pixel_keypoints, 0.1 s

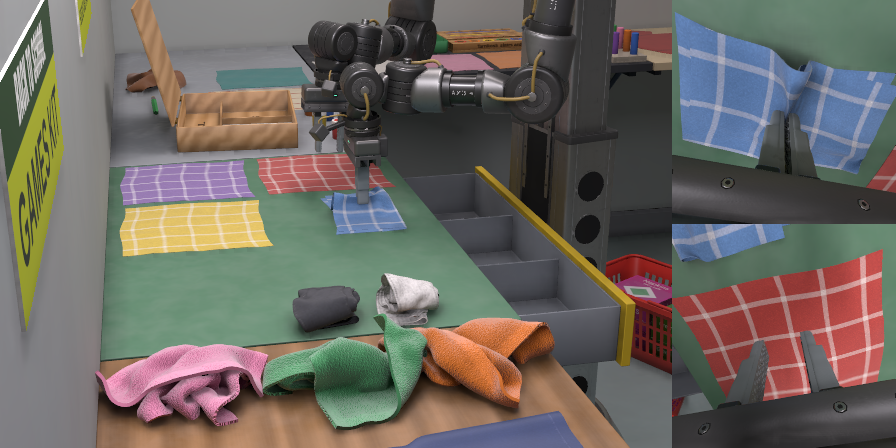R -14 -157 2065, -4 94 33, -98 3 -18, 33. L 48 -51 1904, 2 94 35, -17 -34 92, 2. Base. Camera 1437, -1 -94 -34

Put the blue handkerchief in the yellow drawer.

R494293500 L525348497524441496526445498 B500500500
